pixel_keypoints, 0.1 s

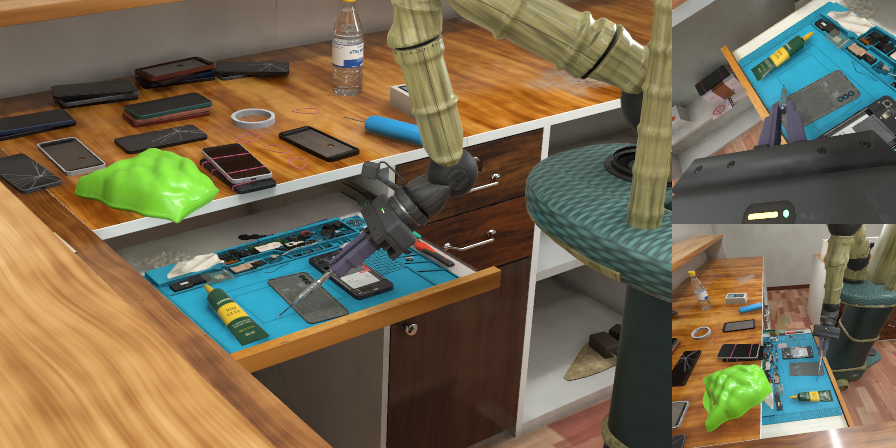R 6 64 1716, -76 63 15, -17 -42 89, 10. Camera 869, 1 -91 -42

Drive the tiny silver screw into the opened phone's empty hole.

R562485500504565501501554499
